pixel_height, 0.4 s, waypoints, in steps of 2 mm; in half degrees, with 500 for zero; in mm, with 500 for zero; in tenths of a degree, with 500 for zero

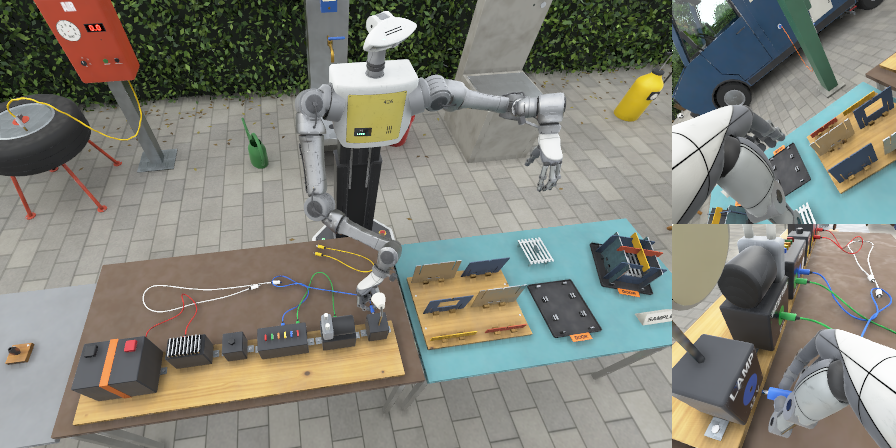R 144 1261 568, 25 84 -49, -97 23 -10, 0, tips 18 39 122, 20 62 123, 7 49 67, -12 46 60. L 701 871 896, 0 100 0, -14 0 99, 104, tips 9 10 133, 25 -112 135, 6 -113 135, -11 -113 131. Base. Camera 2114, 0 79 61, 100 -1 0

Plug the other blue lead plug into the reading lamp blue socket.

R371309428500500500499t502514495i502487493m500500500r500500500 L533174622 B500500500
